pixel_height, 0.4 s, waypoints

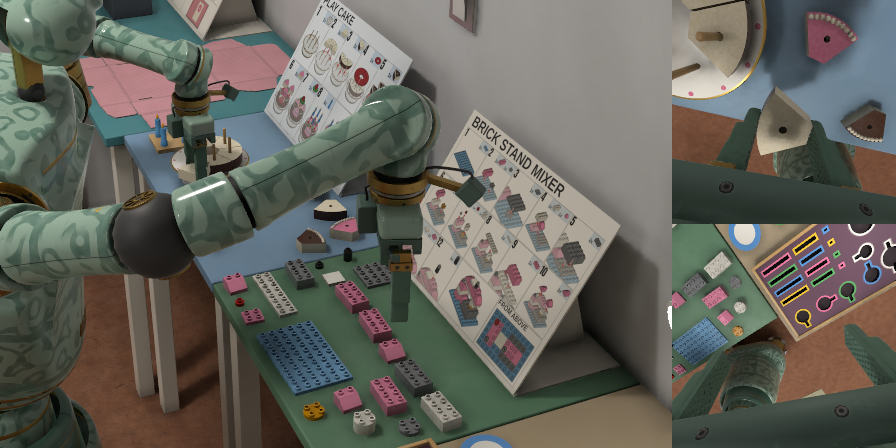R 74 742 1105, 0 100 0, 6 0 -100, 110. L -254 989 1851, 1 100 -1, 43 -1 -90, 45. Base. Camera 1081, 0 51 86, 100 -1 0

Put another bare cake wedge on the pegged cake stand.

R393281339 L189125137500432501495 B500500500
